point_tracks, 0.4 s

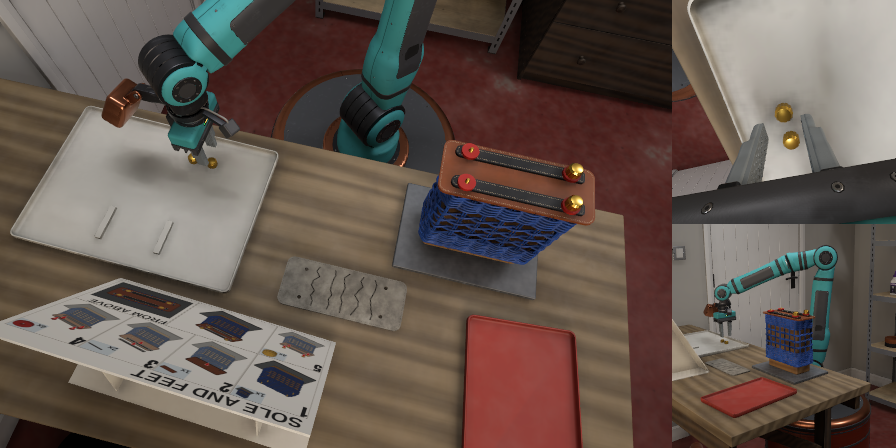R -261 -147 895, -4 40 92, -25 88 -40, 36. Base. Camera 826, 5 -40 -91
0: (190.2, 112.3, 0.785)
1: (210.6, 138.6, 0.906)
2: (200.3, 161.2, 0.884)
base: (0.000, 0.000, 0.000)

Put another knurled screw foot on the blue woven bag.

0: (191.4, 115.0, 0.793)
1: (211.2, 140.7, 0.914)
2: (201.1, 163.2, 0.892)
